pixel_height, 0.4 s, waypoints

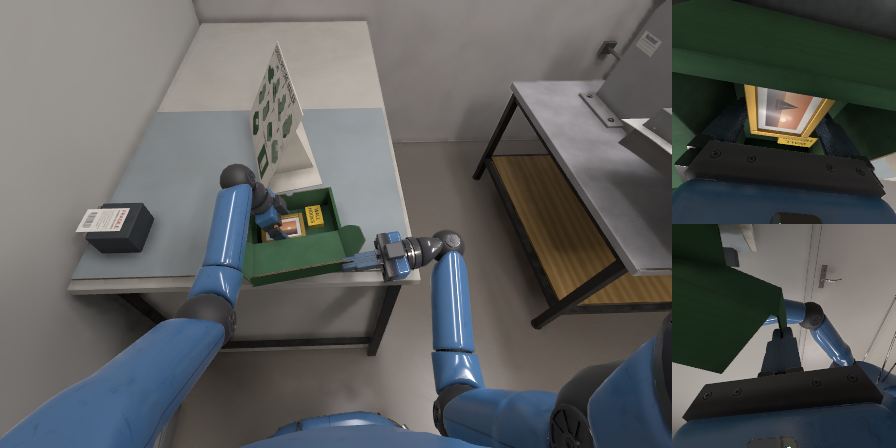R 23 590 331, -98 0 -20, 19 21 -96, 2. L -139 726 522, 36 93 8, -20 0 98, 94. Base. Camera 763, 0 80 60, 100 0 0

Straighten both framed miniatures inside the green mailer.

R346263173500500500498 L278207128501499498500 B500500500
